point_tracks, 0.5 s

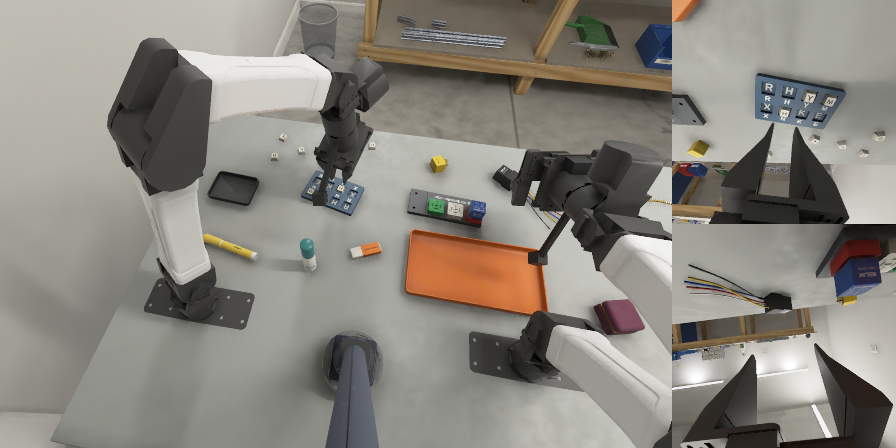R 378 -71 647, 7 -53 85, -100 -2 7, 75. L 6 -96 715, 12 27 95, -90 -37 22, 26. Camera 629, 0 -51 -86
0: (565.4, 218.1, 0.545)
1: (559.6, 186.0, 0.644)
2: (507.8, 185.3, 0.650)
10: (330.0, 150.3, 0.600)
11: (328.0, 173.8, 0.720)
12: (347.7, 181.3, 0.710)

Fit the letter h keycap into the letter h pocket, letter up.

10: (330.1, 151.3, 0.604)
11: (328.0, 174.1, 0.724)
12: (347.5, 181.8, 0.714)
